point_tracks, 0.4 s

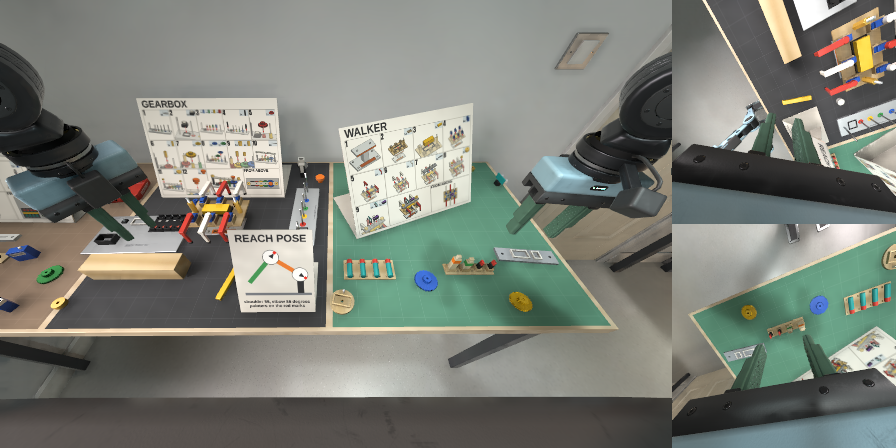R 337 6 381, -1 65 76, -99 -9 7, 52. L -328 3 367, 1 65 76, 60 -61 52, 24. Base. Head 0 49. Camera 1305, 0 -66 -76
0: (595.4, 167.1, 0.290)
1: (555.3, 228.6, 0.378)
2: (510.6, 224.6, 0.384)
10: (67.8, 162.1, 0.276)
11: (148.6, 217.0, 0.378)
12: (119.8, 233.6, 0.355)
base: (0.000, 0.000, 0.000)
head: (-0.002, 0.856)

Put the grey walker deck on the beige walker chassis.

0: (596.3, 178.6, 0.344)
1: (564.1, 237.3, 0.421)
2: (521.0, 219.8, 0.450)
10: (68.0, 162.0, 0.276)
11: (148.8, 217.0, 0.378)
12: (120.0, 233.5, 0.355)
